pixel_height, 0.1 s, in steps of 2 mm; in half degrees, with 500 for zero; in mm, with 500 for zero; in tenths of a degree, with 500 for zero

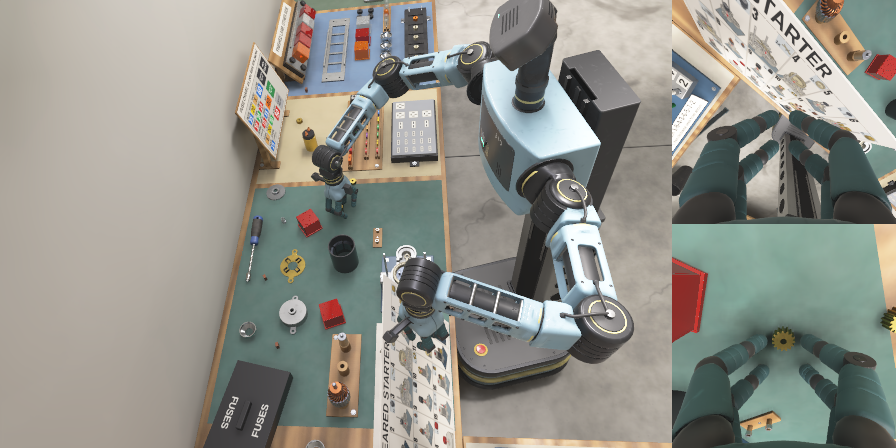R -184 1326 1037, 8 100 -5, 55 0 84, 33, tips 19 -25 131, 19 25 131, -19 25 131, -19 -25 131. L 16 1045 466, 0 100 1, -62 -1 78, 9, tips 19 12 131, 19 -13 131, -19 -13 131, -19 13 131. Base. Camera 2124, -13 80 59, 99 16 0

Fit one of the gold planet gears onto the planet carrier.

R343207399500500500479t500512500i500489500m500489500r500512500 L421333540500500500501t500500500i500500500m500500500r500500500 B500500500
